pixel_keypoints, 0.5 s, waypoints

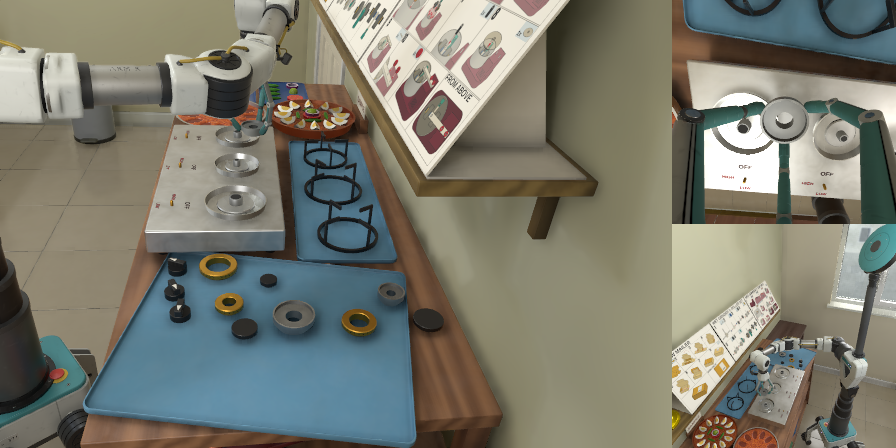R -209 -248 1382, -8 85 52, -26 49 -83, 57, tips 0 -34 199, 30 18 199, -30 18 199. Base. Camera 665, 8 -85 -53

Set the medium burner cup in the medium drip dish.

R410277518415340513405352522t500515497i479488494m521487494 B500500500
